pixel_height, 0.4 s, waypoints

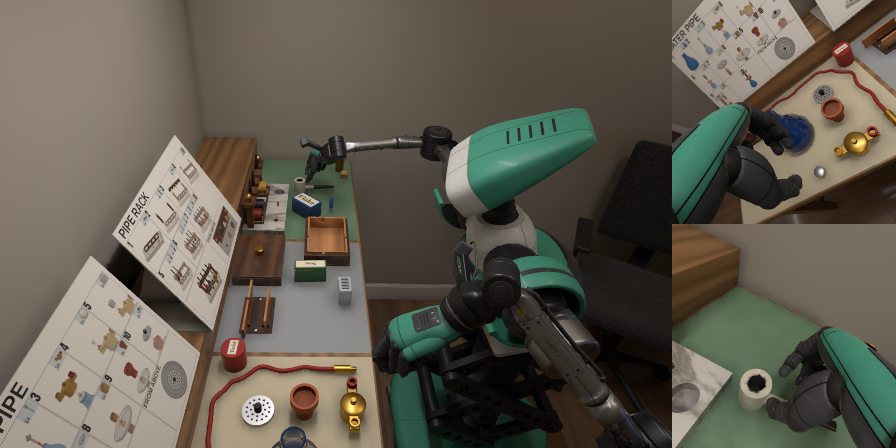R -62 803 1383, -36 93 4, -13 -9 99, 15, tips 15 25 124, 15 68 125, 7 43 74, -10 40 66, -22 40 59. L 141 604 451, 0 100 0, 100 0 5, 31, tips 15 -24 124, 23 -70 125, 6 -70 125, -10 -41 66, -21 -39 59. Base. Camera 867, 3 59 81, 100 -5 0

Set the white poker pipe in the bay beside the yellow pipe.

R307186014500500500501t500500500i500500500m500500499r500500500l500500500 L403362262500500500501t500500500i500500500r500500500l500500500
